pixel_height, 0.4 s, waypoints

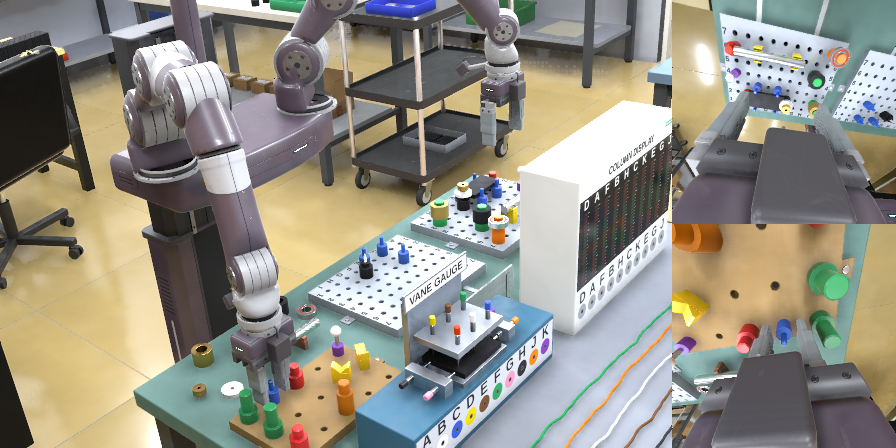R -186 849 1095, 0 100 0, -67 0 -74, 36. L 290 676 1683, 0 100 0, -67 0 -74, 94. Base. Camera 892, -4 46 89, 100 10 0

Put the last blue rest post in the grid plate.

R271391036500500500500 L502131216500500500500 B500500500
